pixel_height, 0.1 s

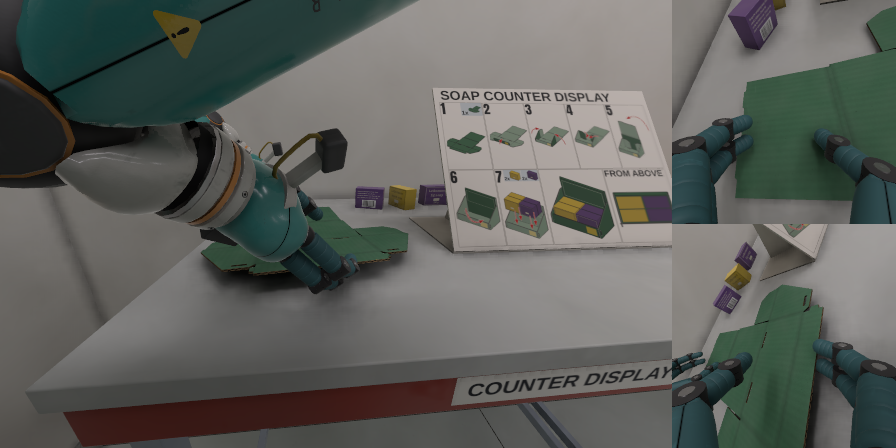R -11 105 256, 43 54 72, 42 58 -69, 64, tips 0 -42 146, 12 38 146, -12 41 147. L -103 133 535, 64 73 26, 13 23 -97, 64, tips 0 40 145, 12 -40 147, -12 -40 147. Base. Head 7 19. Camera 160, 0 32 95, 100 0 0

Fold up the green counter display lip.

R326236055500503501501t500500500i500503500 L293211010501500502516t500515500i500500500m500500500 B500500500
